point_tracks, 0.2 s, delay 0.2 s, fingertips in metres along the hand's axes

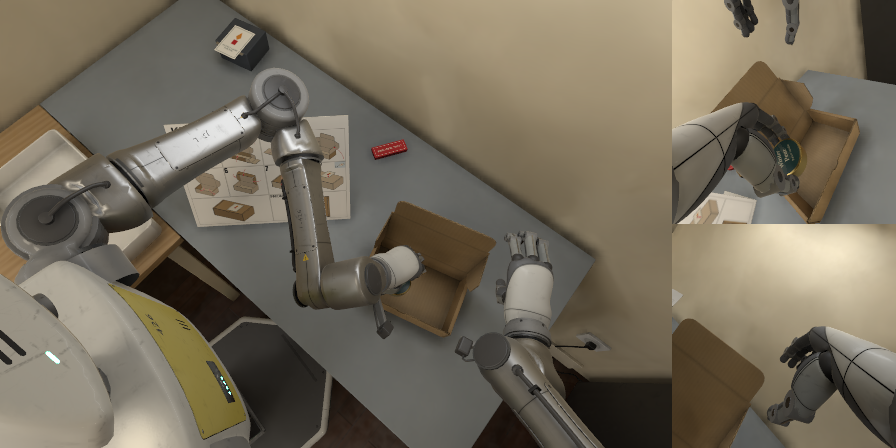R 308 69 722, 17 -23 96, 21 -94 -26, 69, tips 12 8 134, 25 93 136, 6 94 135, -11 94 131. L 129 120 834, 1 35 94, -83 53 -19, 51, tips 13 -16 134, 25 -82 136, 6 -82 136, -11 -76 131. Base. Camera 1026, -2 -35 -93
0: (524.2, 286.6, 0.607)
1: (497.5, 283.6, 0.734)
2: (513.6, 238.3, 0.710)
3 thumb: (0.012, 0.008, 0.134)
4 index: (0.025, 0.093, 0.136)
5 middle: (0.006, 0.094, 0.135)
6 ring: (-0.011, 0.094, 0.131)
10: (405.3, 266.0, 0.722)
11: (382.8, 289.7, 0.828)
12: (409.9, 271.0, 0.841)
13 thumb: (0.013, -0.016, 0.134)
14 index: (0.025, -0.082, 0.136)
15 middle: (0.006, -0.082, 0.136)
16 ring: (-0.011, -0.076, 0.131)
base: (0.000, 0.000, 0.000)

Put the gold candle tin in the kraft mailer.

0: (524.2, 287.0, 0.607)
1: (497.8, 283.8, 0.733)
2: (513.7, 238.7, 0.710)
3 thumb: (0.011, 0.008, 0.134)
4 index: (0.025, 0.094, 0.136)
5 middle: (0.006, 0.093, 0.135)
10: (402.1, 261.5, 0.804)
11: (384.8, 282.1, 0.911)
12: (404.4, 268.7, 0.921)
13 thumb: (0.013, -0.030, 0.132)
14 index: (0.025, -0.074, 0.134)
15 middle: (0.006, -0.077, 0.134)
